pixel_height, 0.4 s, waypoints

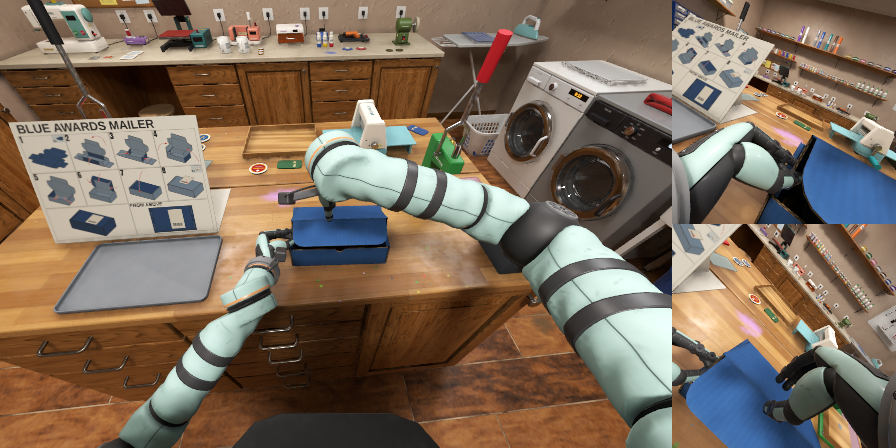R -15 370 388, 0 100 3, -6 -3 100, 25, tips 13 21 105, 18 58 105, 3 58 105. L -104 453 390, 62 38 69, 75 0 -67, 6, tips 14 -26 106, 19 -46 107, 3 -44 105. Base. Head 0 42. Camera 539, 0 73 69, 100 0 0

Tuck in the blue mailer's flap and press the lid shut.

R329216149492503500511t500494500i500506500m500506500 L290234086500500500503t500503500i500497500m500497500 B500500500 E500501
